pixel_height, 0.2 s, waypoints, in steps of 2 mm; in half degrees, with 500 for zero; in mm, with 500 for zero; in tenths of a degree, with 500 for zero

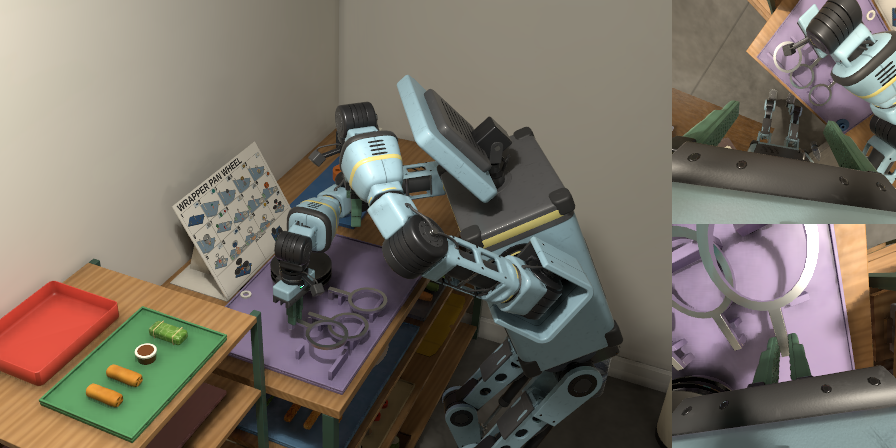R -98 1278 1576, -1 100 0, -55 0 -83, 13. L 41 927 1526, 0 100 0, -7 0 100, 110. Base. Camera 2193, 0 54 84, 100 0 0

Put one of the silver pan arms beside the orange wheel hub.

R297299465500519499487 L353206633500500500500 B500500500
